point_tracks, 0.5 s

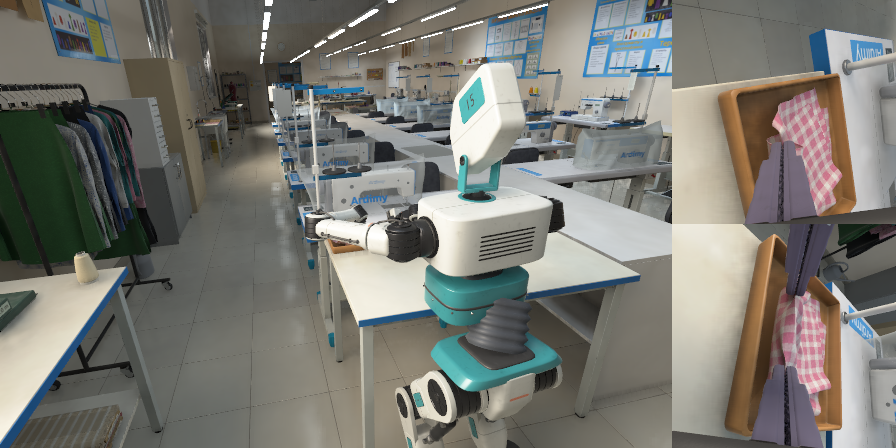R 180 55 1692, -58 39 72, -14 -91 38, 2. L 56 65 1675, -12 40 91, -14 -91 38, 2. Base. Camera 743, -5 -93 -37
0: (391.8, 224.9, 1.606)
1: (374.3, 237.0, 1.688)
2: (373.5, 232.6, 1.696)
10: (351.5, 227.0, 1.566)
11: (346.8, 235.0, 1.679)
12: (347.5, 239.4, 1.671)
base: (0.000, 0.000, 0.000)

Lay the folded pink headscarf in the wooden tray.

0: (391.1, 226.7, 1.592)
1: (374.6, 238.8, 1.678)
2: (374.1, 234.8, 1.687)
10: (349.6, 229.7, 1.573)
11: (347.0, 238.5, 1.685)
12: (347.4, 242.5, 1.677)
